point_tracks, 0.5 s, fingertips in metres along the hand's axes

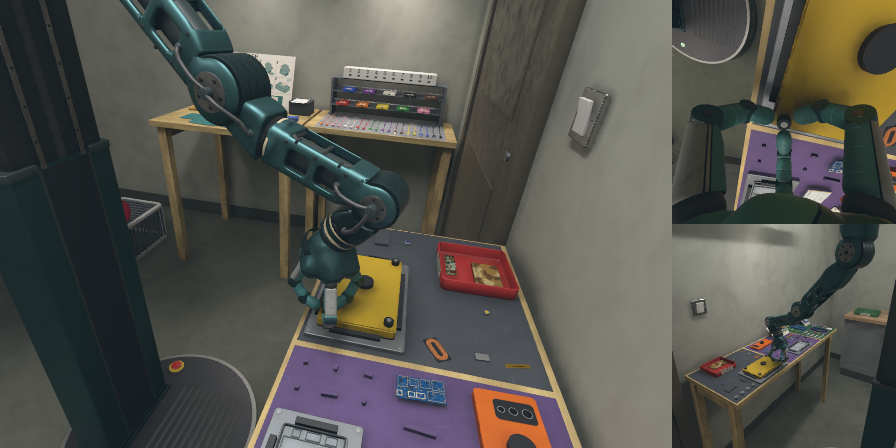R -16 152 630, -6 88 48, 90 25 -35, 25, tips 0 -21 137, 18 11 137, -18 10 136. Base. Camera 1305, 6 -88 -48
0: (328.9, 253.0, 0.572)
1: (313.7, 307.3, 0.638)
2: (337.3, 316.1, 0.622)
3 thumb: (0.000, -0.021, 0.137)
4 index: (0.018, 0.011, 0.137)
5 middle: (-0.018, 0.010, 0.136)
base: (0.000, 0.000, 0.000)

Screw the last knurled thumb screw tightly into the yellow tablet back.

0: (328.8, 252.8, 0.573)
1: (314.1, 316.7, 0.618)
2: (335.6, 306.7, 0.643)
3 thumb: (0.000, -0.020, 0.137)
